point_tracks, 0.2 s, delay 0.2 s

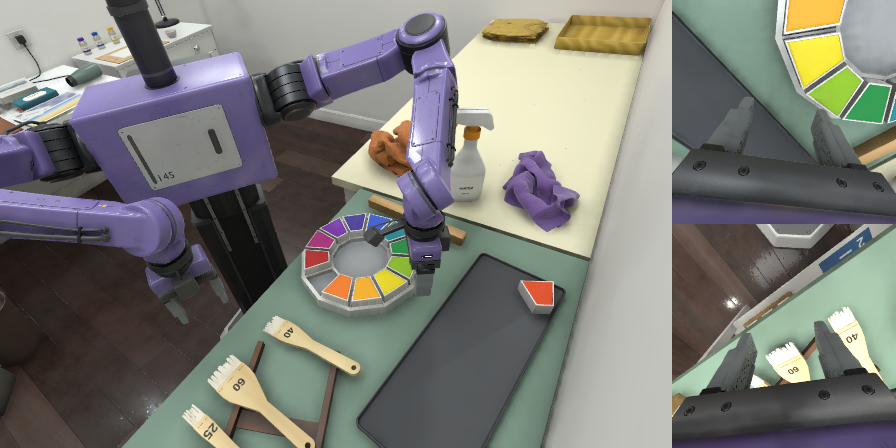R -252 152 688, 12 71 69, 85 -43 29, 67. L 163 97 709, 11 72 69, 1 -69 72, 67. Base. Camera 1534, -12 -72 -69
0: (174.4, 262.8, 0.605)
1: (179.1, 315.1, 0.675)
2: (223.3, 292.2, 0.700)
10: (421.6, 229.5, 0.627)
11: (415.1, 256.1, 0.740)
12: (422.2, 291.5, 0.677)
base: (0.000, 0.000, 0.000)

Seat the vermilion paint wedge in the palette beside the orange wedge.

0: (174.3, 262.9, 0.605)
1: (178.8, 315.2, 0.675)
2: (223.3, 292.2, 0.700)
10: (511.9, 231.4, 0.609)
11: (493.1, 258.2, 0.722)
12: (504.4, 294.9, 0.660)
